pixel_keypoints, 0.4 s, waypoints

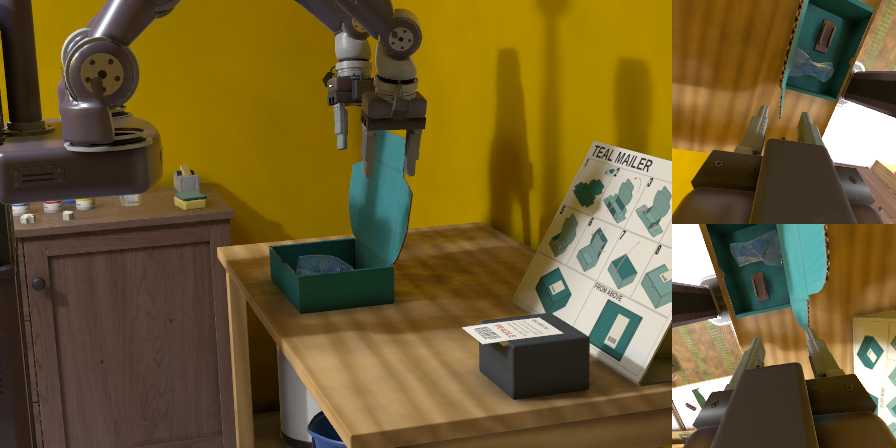R 86 -92 1818, -6 91 42, 97 -4 23, 60. L 38 -152 2115, 2 100 -2, -94 1 -35, 44. Base. Camera 1322, -4 -98 -21

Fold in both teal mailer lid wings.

R561311502536416503574415501 L517285500503379500534380500 B500500500
